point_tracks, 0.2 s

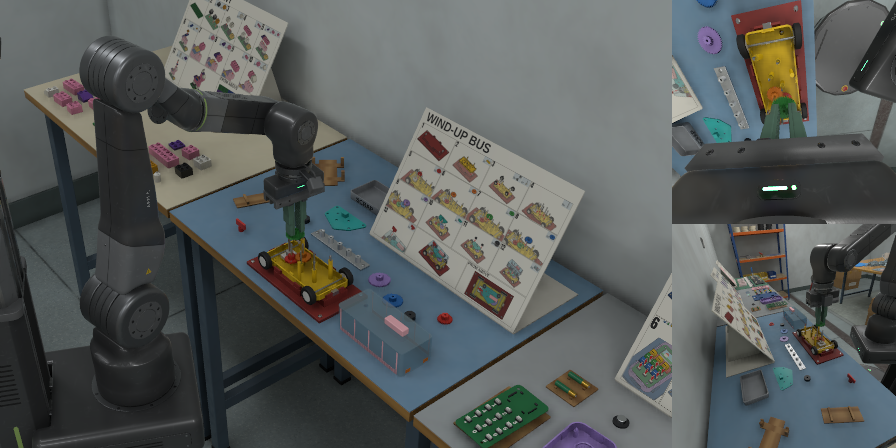R -81 6 1845, 0 83 56, -82 32 -47, 12. Base. Camera 1980, 0 -82 -57
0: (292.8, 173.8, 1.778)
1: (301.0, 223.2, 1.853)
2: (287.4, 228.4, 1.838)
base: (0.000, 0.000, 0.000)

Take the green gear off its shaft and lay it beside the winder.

0: (278.6, 161.6, 1.805)
1: (284.5, 211.7, 1.877)
2: (276.1, 214.9, 1.868)
